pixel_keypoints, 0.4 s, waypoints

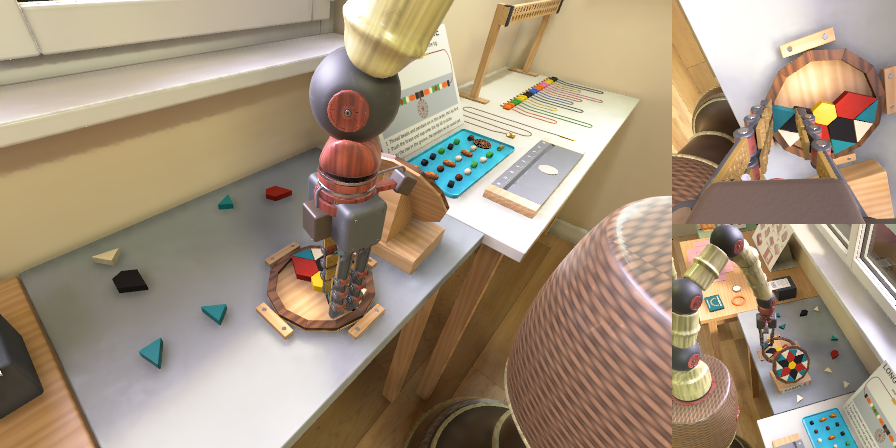R 1 96 486, -6 77 64, -52 -57 64, 28. Camera 1202, 5 -77 -64

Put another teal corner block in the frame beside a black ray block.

R505515528507622527492591520
